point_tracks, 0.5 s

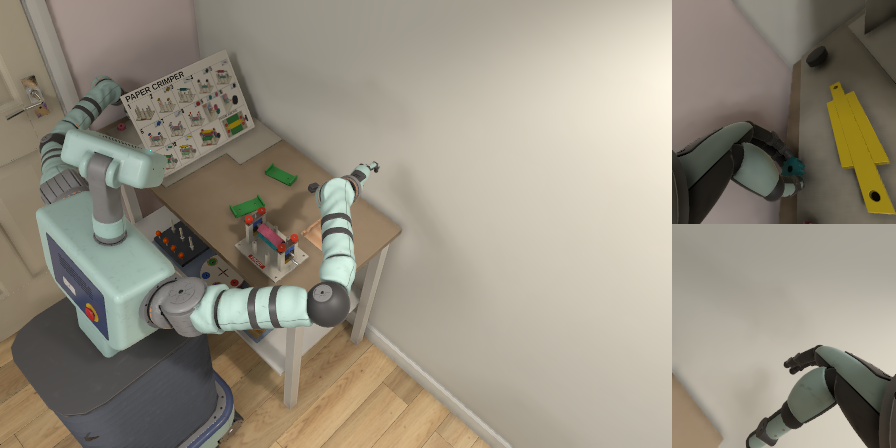R 72 -107 1443, 19 25 95, 54 -83 11, 81, tips 13 -10 103, 18 89 104, 3 90 105. L -731 -396 1944, -9 62 78, -15 77 -62, 20, tips 13 -22 104, 20 -54 105, 5 -55 105. Base. Camera 1363, 9 -62 -78
0: (354.9, 166.9, 1.329)
1: (351.9, 198.4, 1.437)
2: (372.1, 167.3, 1.449)
3: (0.013, -0.010, 0.103)
4: (0.018, 0.089, 0.104)
5: (0.003, 0.090, 0.105)
10: (124.5, 85.5, 1.850)
11: (129.4, 116.3, 1.931)
12: (133.7, 109.1, 1.956)
13: (0.013, -0.022, 0.104)
14: (0.020, -0.054, 0.105)
15: (0.005, -0.055, 0.105)
base: (0.000, 0.000, 0.000)

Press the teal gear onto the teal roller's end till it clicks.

0: (355.0, 167.0, 1.329)
1: (351.9, 198.5, 1.437)
2: (372.1, 167.3, 1.448)
10: (119.7, 63.5, 1.774)
11: (126.2, 94.3, 1.864)
12: (129.7, 89.6, 1.878)
13: (0.013, -0.033, 0.101)
14: (0.019, -0.049, 0.103)
15: (0.005, -0.049, 0.103)
